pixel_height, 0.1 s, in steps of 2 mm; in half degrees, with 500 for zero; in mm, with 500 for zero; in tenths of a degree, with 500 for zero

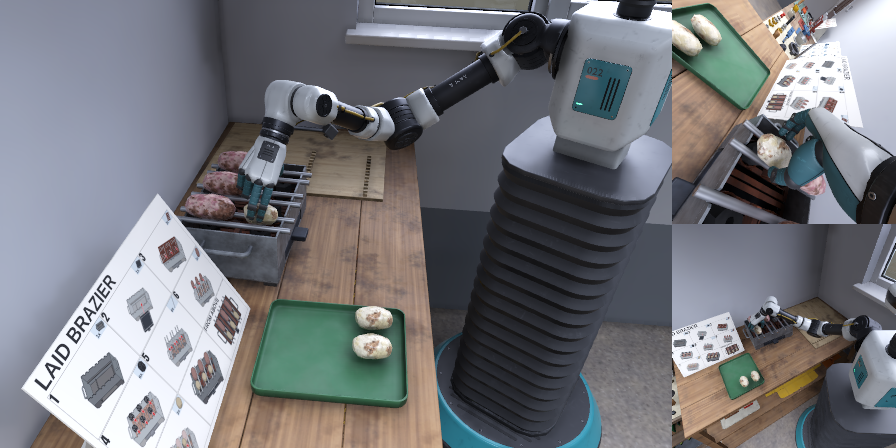R -135 590 915, -25 97 4, -15 0 -99, 52, tips 15 13 124, 24 80 125, 6 80 125, -10 41 64, -22 40 58. Base. Camera 1561, 2 57 82, 100 -3 0

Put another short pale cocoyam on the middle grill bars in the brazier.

R262195500499499499501t500500500i500500500m500500500r500500501l500500501 B500500500
